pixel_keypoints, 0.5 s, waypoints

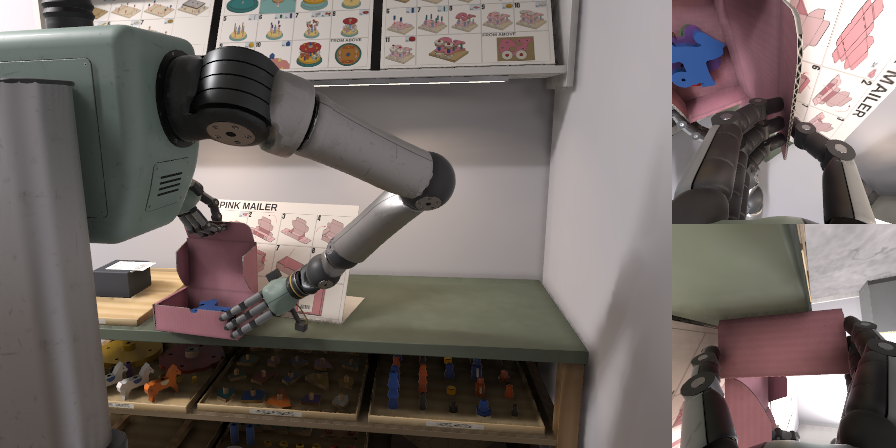R -207 211 1269, -77 47 43, -38 20 -90, 126, tips 0 -81 142, 23 69 147, 0 74 147, -23 73 146. L -292 5 1316, 54 65 53, 27 -73 63, 0, tips 0 10 144, 23 -8 145, 0 -5 146, -23 -3 145. Base. Camera 508, -2 -98 -21

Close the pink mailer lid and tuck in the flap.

R449601501426618499396648504t500509504i500494502m500500500r500496502 L345502501385522514383533519t500474484i500512495m500514493r500514493 B500500500
